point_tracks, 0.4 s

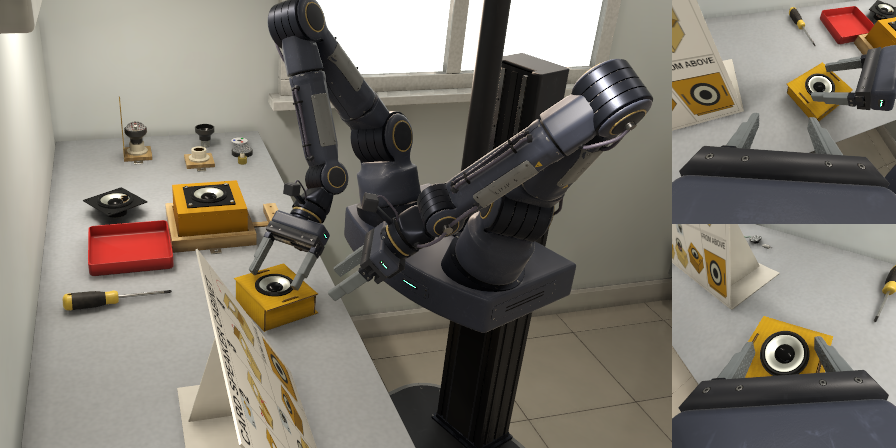R -115 97 1469, -43 84 -32, -86 -28 43, 86. L 6 99 1350, -74 54 39, 12 -46 88, 70. Base. Camera 854, 5 -88 -47
0: (302.7, 221.2, 1.508)
1: (298.0, 282.7, 1.446)
2: (252.0, 265.7, 1.492)
10: (391.4, 243.0, 1.303)
11: (341.4, 266.4, 1.390)
12: (335.3, 293.4, 1.310)
base: (0.000, 0.000, 0.000)

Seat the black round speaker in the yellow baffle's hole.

0: (315.2, 183.9, 1.509)
1: (314.1, 244.9, 1.444)
2: (261.6, 227.0, 1.496)
10: (391.6, 242.7, 1.304)
11: (341.6, 266.2, 1.390)
12: (335.6, 293.1, 1.311)
